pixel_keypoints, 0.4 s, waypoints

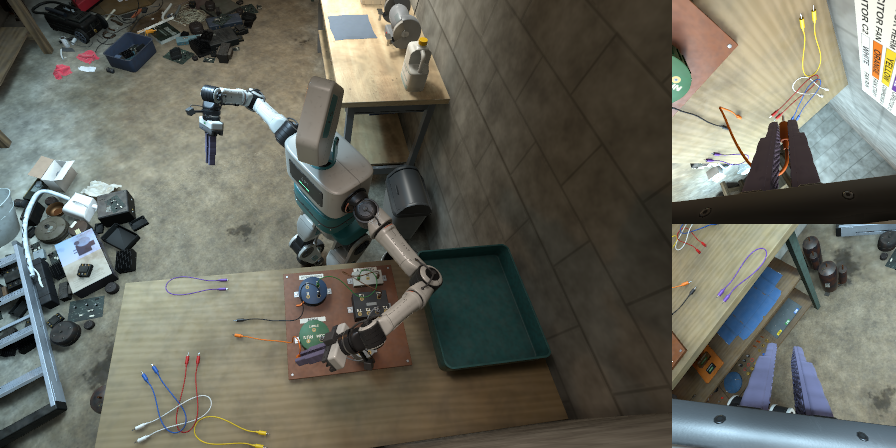R -510 -256 1453, -16 90 40, -61 -41 68, 20. L -104 405 1078, -78 42 47, -24 49 -84, 11. Base. Camera 1411, 6 -51 -86

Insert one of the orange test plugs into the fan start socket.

R375361500 L504638555476660564477652552 B500500500
